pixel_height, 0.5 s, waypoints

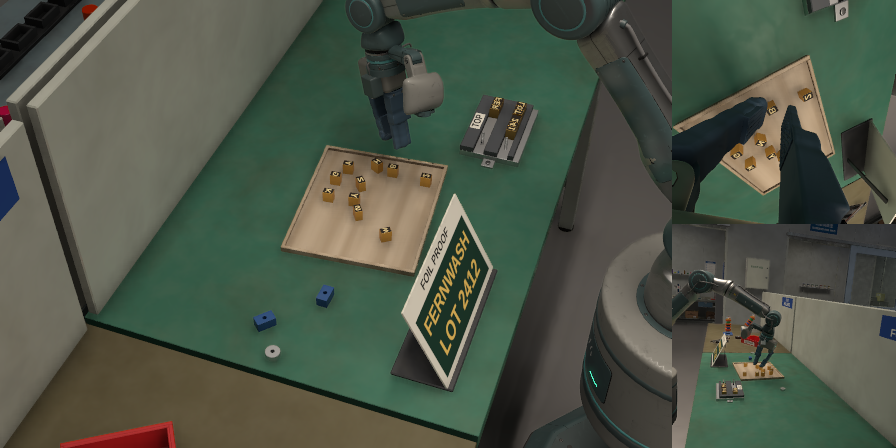R 84 1143 1368, 17 95 -25, 52 -30 -80, 22. Base. Camera 1225, -2 70 71, 100 3 0

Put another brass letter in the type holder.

R367168052500528501500 B500500500
